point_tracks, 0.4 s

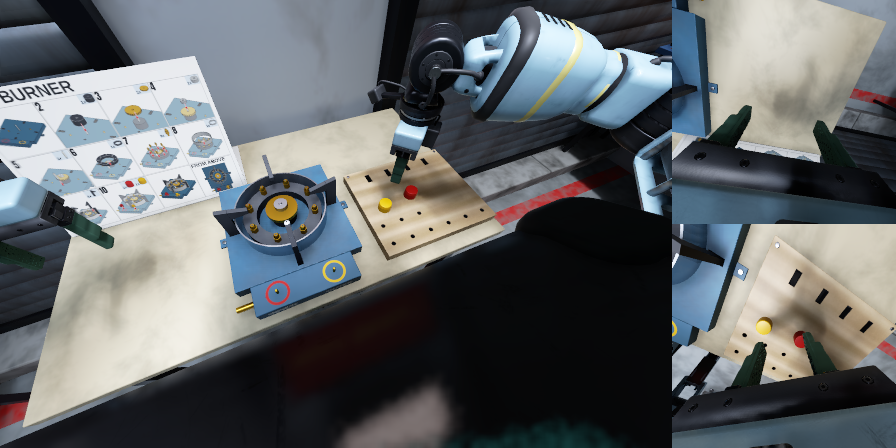R 141 -123 492, 0 53 85, 41 -77 48, 52. L -415 41 348, 0 53 85, -93 31 -19, 87. Base. Head -22 58. Camera 454, 0 -53 -85
0: (415.9, 115.8, 0.391)
1: (394.7, 178.1, 0.475)
2: (403.7, 156.7, 0.510)
10: (-42.2, 202.5, 0.247)
11: (27.1, 261.4, 0.338)
12: (106.8, 238.3, 0.359)
base: (0.000, 0.000, 0.000)
head: (-0.384, 1.011)

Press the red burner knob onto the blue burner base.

0: (433.8, 127.5, 0.418)
1: (421.8, 185.0, 0.501)
2: (407.7, 163.1, 0.538)
10: (-41.8, 202.6, 0.247)
11: (27.3, 261.5, 0.338)
12: (106.9, 238.4, 0.359)
head: (-0.382, 1.011)
